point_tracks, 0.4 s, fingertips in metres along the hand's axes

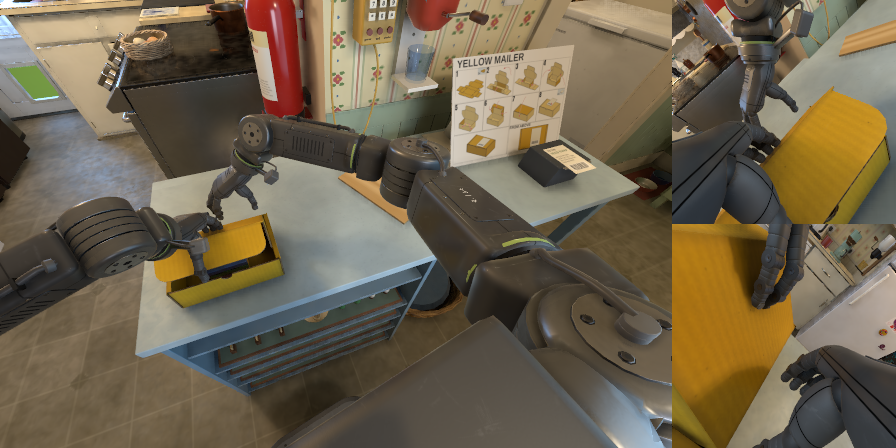R -230 -32 622, -2 61 79, -94 27 -23, 65, tips 13 1 105, 18 79 105, 3 78 105, -11 79 102, -23 79 90. L -229 50 492, 10 63 77, 9 76 -64, 81, tips 13 17 100, 18 -95 101, 3 -95 102, -10 -92 101, -24 -87 86. Base. Head -28 50. Camera 1346, 1 -63 -78
0: (219.7, 169.7, 0.527)
1: (254.8, 204.6, 0.632)
2: (217.5, 214.1, 0.612)
3 thumb: (0.013, 0.001, 0.105)
4 index: (0.018, 0.079, 0.105)
5 middle: (0.003, 0.078, 0.105)
6 ring: (-0.011, 0.079, 0.102)
7 little: (-0.023, 0.079, 0.090)
10: (174.2, 205.6, 0.400)
11: (204.8, 274.0, 0.460)
12: (215.9, 228.6, 0.524)
13 thumb: (0.013, 0.017, 0.100)
14 index: (0.018, -0.095, 0.101)
15 middle: (0.003, -0.095, 0.102)
16 ring: (-0.010, -0.092, 0.101)
17 little: (-0.024, -0.087, 0.086)
base: (0.000, 0.000, 0.000)
head: (-0.490, 0.874)

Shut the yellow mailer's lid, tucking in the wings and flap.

0: (221.2, 182.7, 0.544)
1: (255.1, 214.3, 0.649)
2: (218.7, 223.8, 0.630)
3 thumb: (0.013, 0.000, 0.105)
5 middle: (0.003, 0.079, 0.105)
10: (174.6, 206.1, 0.401)
11: (204.9, 274.6, 0.461)
12: (216.1, 229.4, 0.525)
13 thumb: (0.013, 0.017, 0.099)
14 index: (0.018, -0.090, 0.103)
15 middle: (0.003, -0.093, 0.102)
16 ring: (-0.010, -0.091, 0.102)
17 little: (-0.024, -0.088, 0.086)
